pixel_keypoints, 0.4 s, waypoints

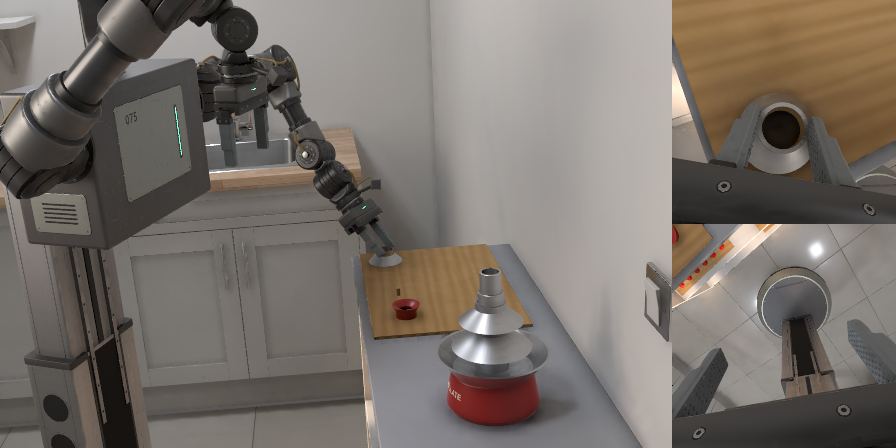R -154 -128 1529, 7 94 32, -37 32 -87, 110. L 117 57 2128, 60 79 -9, -52 31 -80, 43. Base. Camera 791, -7 -94 -32

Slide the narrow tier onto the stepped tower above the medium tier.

R404286500 L528439433553508432565497429 B500500500
